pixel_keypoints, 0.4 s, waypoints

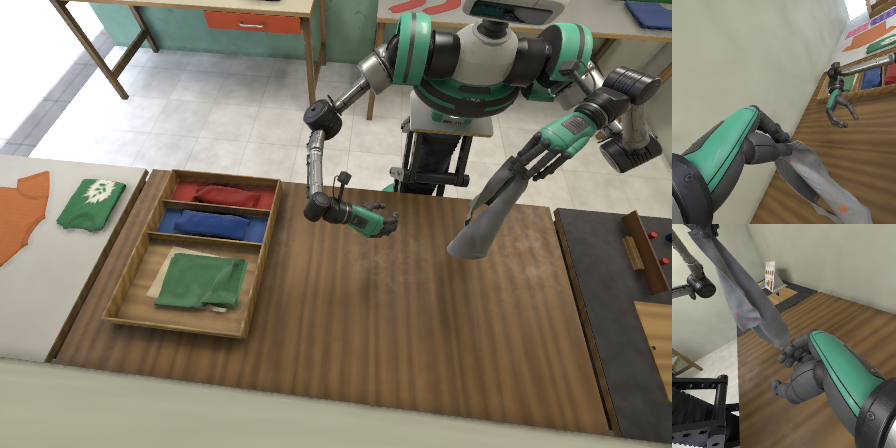R 149 -36 854, 62 -26 74, 68 64 -34, 28, tips 15 25 124, 21 68 125, 4 68 125, -13 69 121, -27 71 109. L 392 -123 646, -32 58 75, 77 -30 56, 0, tips 13 -43 125, 21 -54 127, 9 -52 128, -12 -47 122, -27 -49 110. Base. Camera 962, 1 -48 -88

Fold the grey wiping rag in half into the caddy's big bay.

R529495499547474497557487501t500500500i500500500m500500500r500500500l500499500 L729345500681412500677415500t506463482i498522489m496514492r500500500 B500500500
